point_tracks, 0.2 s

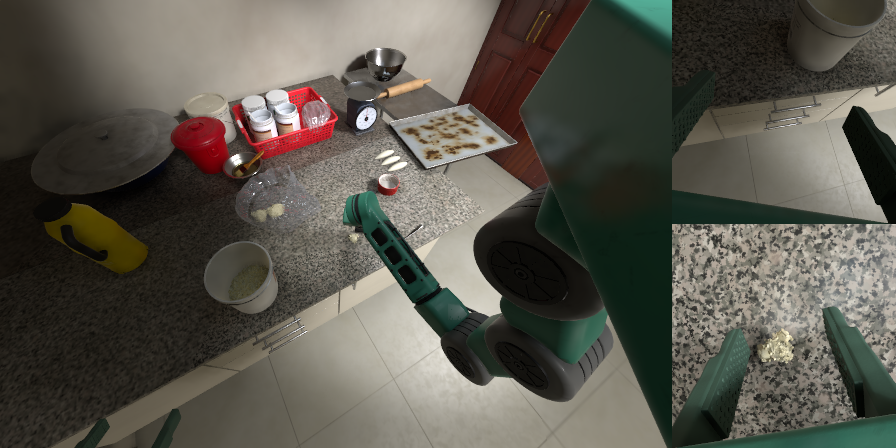R 86 2 863, 6 17 98, 99 11 -8, 58. L -324 327 392, -9 -30 95, 99 -9 6, 104. Base. Head -80 56. Camera 792, 0 -56 -83
0: (360.4, 217.1, 0.745)
1: (348.2, 222.3, 0.867)
2: (370.0, 224.7, 0.860)
10: (62.2, 538.9, 0.278)
11: (174.8, 419.5, 0.396)
12: (94.7, 430.6, 0.388)
base: (0.000, 0.000, 0.000)
head: (-1.402, 0.976)

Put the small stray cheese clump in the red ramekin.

0: (353.9, 226.2, 0.729)
1: (342.7, 230.1, 0.850)
2: (364.8, 233.0, 0.843)
10: (62.4, 538.6, 0.278)
11: (174.8, 419.3, 0.396)
12: (94.8, 430.4, 0.388)
head: (-1.400, 0.976)
